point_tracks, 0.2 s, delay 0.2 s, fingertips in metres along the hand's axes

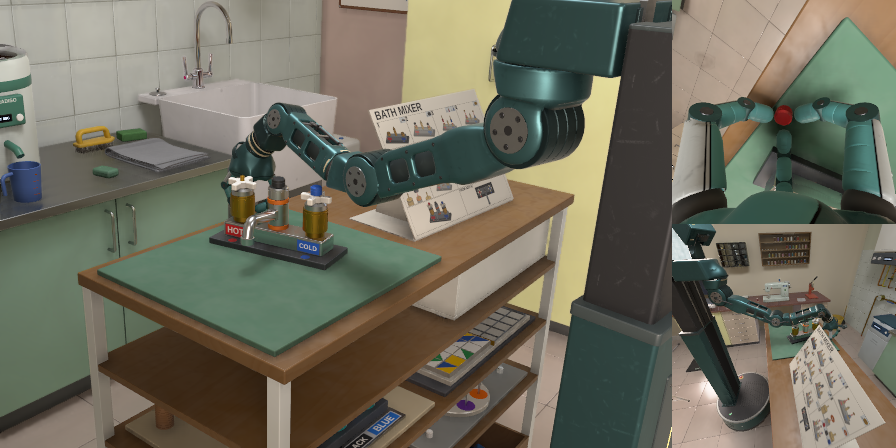R -187 -22 1583, -14 88 45, 84 34 -42, 28, tips 0 -22 137, 19 11 136, -20 11 136. Base. Camera 568, 4 -94 -35
0: (252.2, 160.8, 1.528)
1: (238.4, 208.7, 1.593)
2: (256.3, 216.4, 1.573)
3 thumb: (0.000, -0.022, 0.137)
4 index: (0.019, 0.011, 0.136)
5 middle: (-0.020, 0.011, 0.136)
base: (0.000, 0.000, 0.000)

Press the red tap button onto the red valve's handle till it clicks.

0: (252.4, 165.1, 1.531)
1: (238.8, 212.6, 1.596)
2: (255.8, 220.1, 1.577)
3 thumb: (0.000, -0.021, 0.136)
4 index: (0.019, 0.010, 0.136)
5 middle: (-0.019, 0.011, 0.136)
